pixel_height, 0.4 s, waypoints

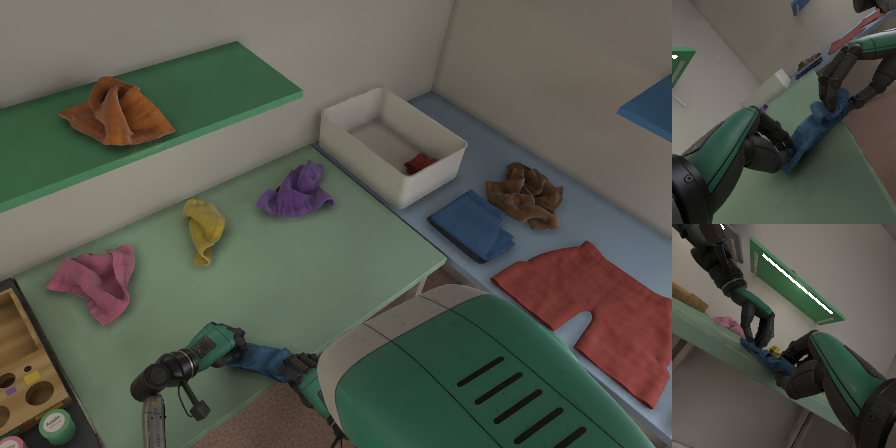R -15 1005 503, -60 53 60, -36 -85 39, 8, tips 16 40 122, 21 62 125, 4 64 125, -13 61 122, -28 62 109. L -122 994 548, 34 86 38, -56 51 -66, 0, tips 15 -39 124, 21 -53 125, 4 -53 125, -13 -49 122, -28 -50 109. Base. Camera 1015, 6 72 69, 100 -9 0

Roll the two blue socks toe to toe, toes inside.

R286373011499500499492t501507498i500492498m500496500r500497499l500497500 L238350020500499500500t500501501i500500500m500500500r500500500l500500500 B501500500
